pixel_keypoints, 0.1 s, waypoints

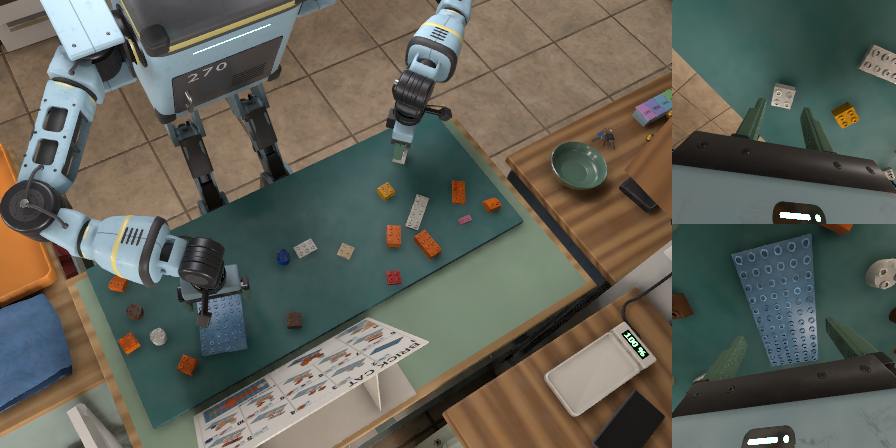R -250 162 1210, -4 45 89, -97 18 -14, 110. L 160 -194 1413, -4 46 89, -26 85 -46, 49. Base. Camera 2019, 4 -47 -88

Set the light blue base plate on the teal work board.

R374581500413603500352621500 L573336504562398504568365504 B499500500
